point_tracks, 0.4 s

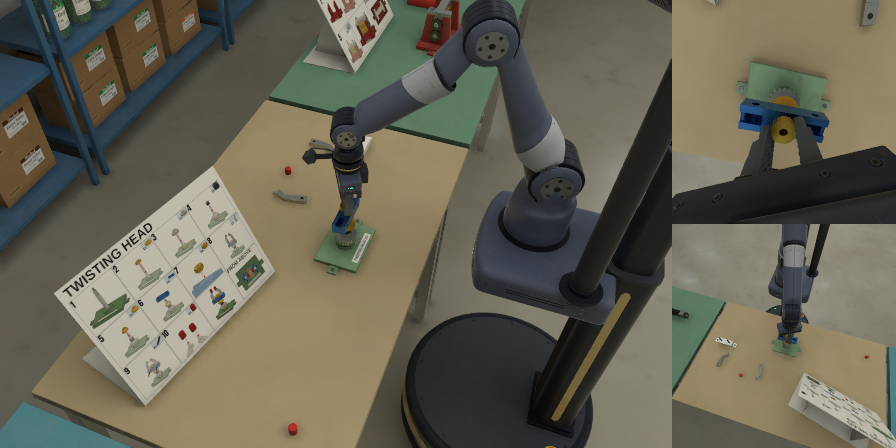R 26 -44 1427, 1 69 72, -14 -72 68, 27. Base. Camera 1152, 0 -69 -73
0: (346.5, 165.1, 1.340)
1: (347.6, 211.3, 1.411)
2: (344.6, 197.3, 1.443)
base: (0.000, 0.000, 0.000)

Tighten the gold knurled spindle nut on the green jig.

0: (346.5, 165.4, 1.340)
1: (348.1, 213.8, 1.406)
2: (344.2, 195.3, 1.448)
